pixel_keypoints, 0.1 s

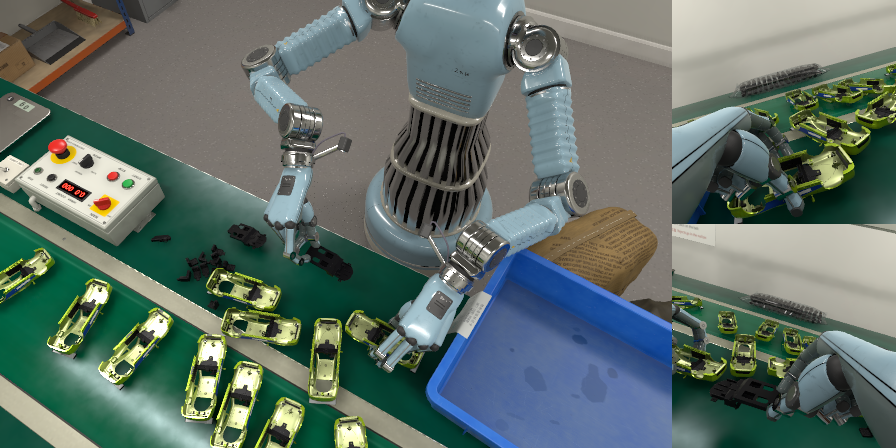R -52 49 946, 39 68 62, -44 73 -53, 0, tips 18 72 128, 16 106 127, 6 63 80, -10 64 58, -22 63 51. L 95 212 901, -38 39 84, 47 -70 54, 50, tips 15 -54 128, 25 -120 128, 7 -120 127, -10 -64 58, -22 -63 51. Camera 898, -1 -57 -82

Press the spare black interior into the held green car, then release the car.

R445474499476532499471544499t498506498i502492499m501500495r500500500l501500500 L583647501555650496544686505t501484499i499512498m500514498r500500500l500501500
